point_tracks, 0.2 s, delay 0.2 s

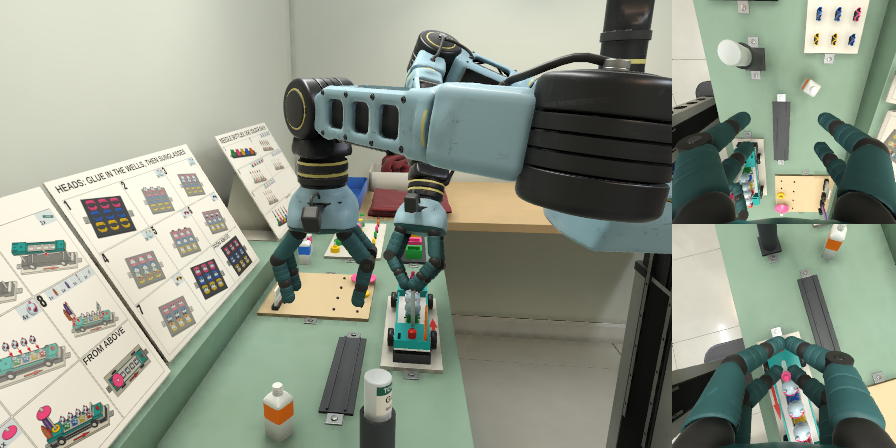R 122 93 783, -17 98 -13, -92 -11 38, 0, tips 18 -5 131, 19 8 130, -19 11 132, -19 -8 131. L -13 81 613, 1 96 28, -99 -3 14, 69, tips 19 43 131, 19 -43 131, -19 -43 131, -19 43 131. Base. Camera 450, -1 -96 -28
0: (421.9, 208.0, 0.799)
1: (416.9, 281.8, 0.779)
2: (404.8, 279.9, 0.787)
3: (0.018, -0.005, 0.131)
4: (0.019, 0.008, 0.130)
5: (-0.019, 0.011, 0.132)
6: (-0.019, -0.008, 0.131)
10: (322.3, 194.0, 0.579)
11: (289.7, 285.8, 0.619)
12: (360.0, 289.1, 0.606)
13: (0.019, 0.043, 0.131)
14: (0.019, -0.043, 0.131)
15: (-0.019, -0.043, 0.131)
16: (-0.019, 0.043, 0.131)
base: (0.000, 0.000, 0.000)

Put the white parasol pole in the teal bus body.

0: (424.5, 213.2, 0.799)
1: (417.8, 286.9, 0.781)
2: (405.7, 284.6, 0.788)
3: (0.018, -0.002, 0.130)
4: (0.019, 0.004, 0.129)
5: (-0.019, 0.004, 0.129)
6: (-0.019, -0.002, 0.129)
10: (322.5, 194.0, 0.579)
11: (289.7, 285.8, 0.619)
12: (360.1, 289.1, 0.606)
14: (0.019, -0.042, 0.131)
